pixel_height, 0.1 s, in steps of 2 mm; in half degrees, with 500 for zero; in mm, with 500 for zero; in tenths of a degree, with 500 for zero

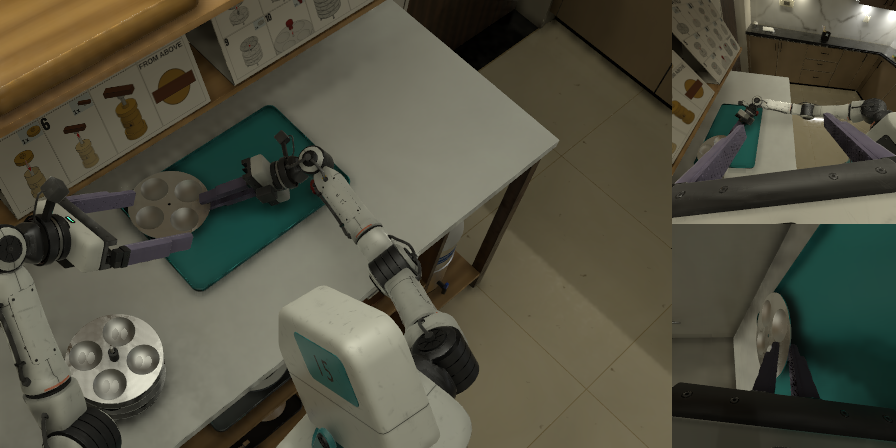R -117 1676 1074, -86 49 -10, 49 87 6, 16. L -160 1187 721, 69 50 52, 69 -27 -67, 128. Base. Camera 2466, 8 85 52, 100 -10 0

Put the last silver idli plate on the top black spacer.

R206198399499500508499 L153219640
